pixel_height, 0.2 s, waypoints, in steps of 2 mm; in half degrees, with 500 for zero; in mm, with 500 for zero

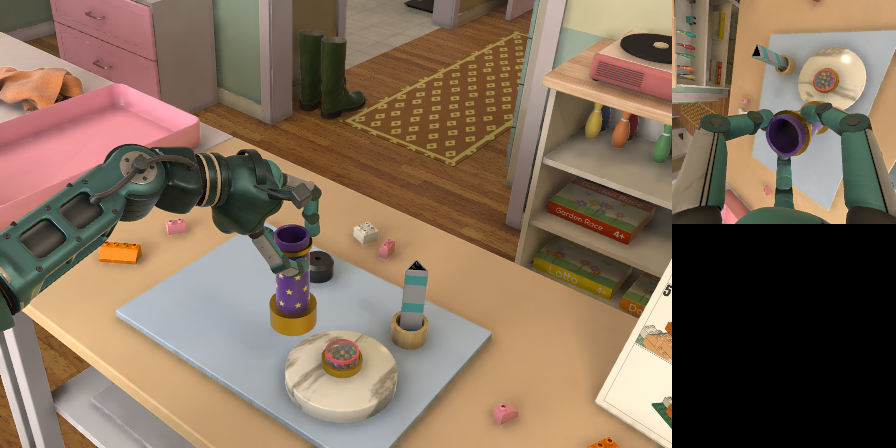R -30 543 766, 53 79 31, -68 61 -40, 40, tips 0 -23 150, 27 16 152, -27 16 151. Camera 1519, 2 56 83, 100 -3 0

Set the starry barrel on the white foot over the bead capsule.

R334251488500509500485t500505499i480492492m520492492
